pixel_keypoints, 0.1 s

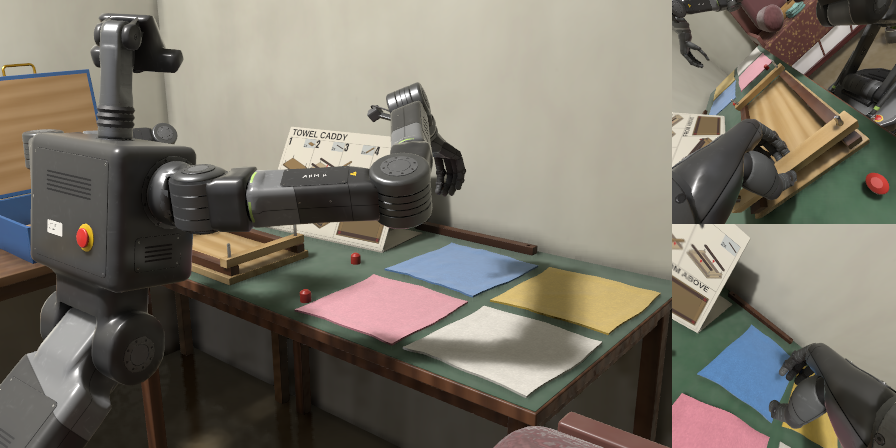R 205 -69 1515, 3 96 28, 68 -23 70, 39, tips 15 20 124, 21 74 125, 4 74 125, -13 74 122, -28 76 109. L -401 -17 1893, 3 96 29, -68 -19 71, 18, tips 15 -29 124, 20 -62 125, 4 -62 125, -13 -61 121, -28 -58 110. Base. Camera 1349, -3 -96 -29

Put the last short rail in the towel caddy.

R596366500586454499604446501t500500500i500500500m500500500r500500500l500500500 L344426501347490499351493504t499473490i500517493m500508496r501505498l500500500
